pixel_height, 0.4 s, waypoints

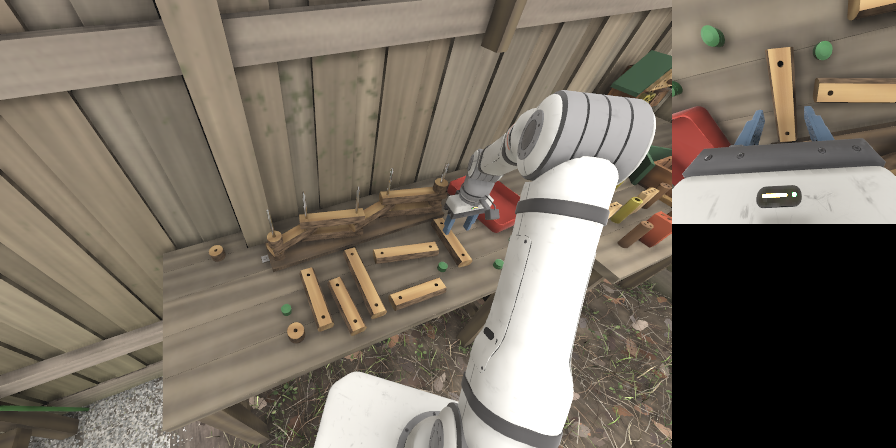R 359 634 556, 0 100 0, -97 0 -25, 58. Base. Head 16 48. Camera 713, 0 74 67, 100 0 0

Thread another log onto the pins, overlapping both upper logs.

R450239020500500500500 B500500500 E499500
